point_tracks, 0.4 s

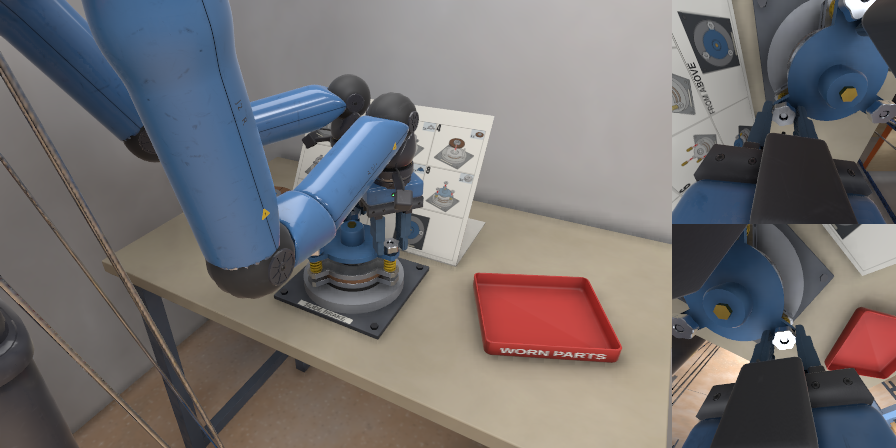R 94 33 838, 5 85 52, 96 -19 22, 33. L 31 -25 939, 5 85 52, -69 40 -60, 33. Base. Camera 586, -4 -85 -52
0: (390.0, 179.5, 0.775)
1: (374.8, 245.0, 0.832)
2: (403.3, 238.9, 0.844)
10: (349.3, 152.7, 0.876)
11: (341.9, 215.6, 0.923)
12: (360.2, 205.0, 0.955)
base: (0.000, 0.000, 0.000)

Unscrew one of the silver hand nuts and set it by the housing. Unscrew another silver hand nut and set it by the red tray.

0: (390.8, 179.5, 0.774)
1: (388.1, 245.0, 0.829)
2: (391.4, 238.9, 0.845)
10: (349.4, 152.8, 0.876)
11: (352.1, 212.8, 0.930)
12: (350.4, 207.8, 0.947)
